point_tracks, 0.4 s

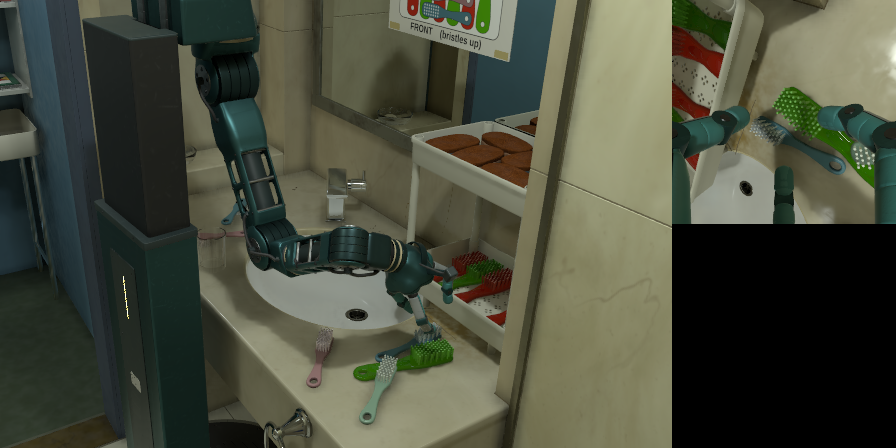R 176 163 1348, 41 71 58, -82 57 -12, 65, tips 0 -41 152, 35 20 152, -36 21 152. Base. Camera 855, 3 -90 -43
0: (405.6, 266.8, 1.279)
1: (446.0, 296.4, 1.353)
2: (409.8, 322.7, 1.343)
3: (0.000, -0.041, 0.152)
4: (0.035, 0.020, 0.152)
5: (-0.036, 0.021, 0.152)
base: (0.000, 0.000, 0.000)

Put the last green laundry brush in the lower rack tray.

0: (396.9, 272.4, 1.265)
1: (439.0, 304.1, 1.336)
2: (401.4, 329.9, 1.326)
4: (0.035, 0.021, 0.152)
5: (-0.036, 0.020, 0.152)
